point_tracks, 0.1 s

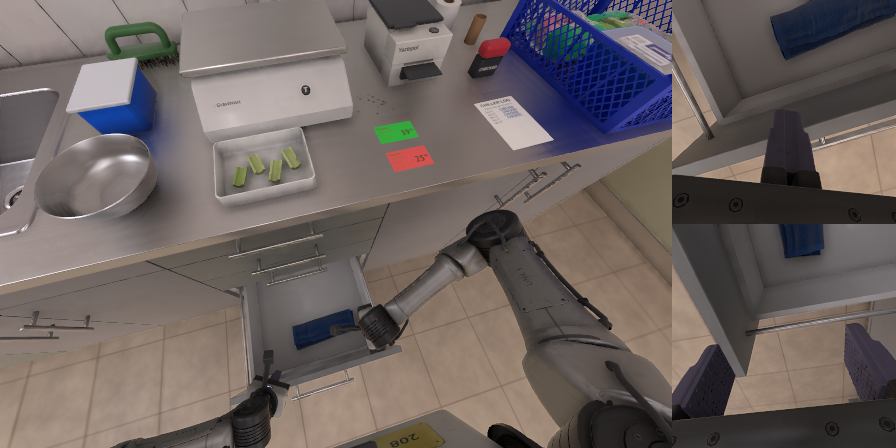R 98 311 683, 0 44 90, -26 -87 42, 94. L -170 442 651, 3 13 99, 97 23 -6, 0. Base. Head -15 64. Camera 1264, 0 -44 -90
0: (374.1, 325.7, 0.575)
1: (374.1, 348.0, 0.659)
2: (362.0, 307.5, 0.707)
10: (260.2, 406.5, 0.532)
11: (278.7, 379.3, 0.650)
12: (272.0, 377.4, 0.652)
base: (0.000, 0.000, 0.000)
head: (-0.261, 1.116)

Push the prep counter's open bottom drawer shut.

0: (374.1, 325.6, 0.575)
1: (374.2, 348.0, 0.659)
2: (362.0, 307.5, 0.707)
10: (255.7, 432.1, 0.515)
11: (273.9, 395.1, 0.635)
12: (266.5, 394.4, 0.635)
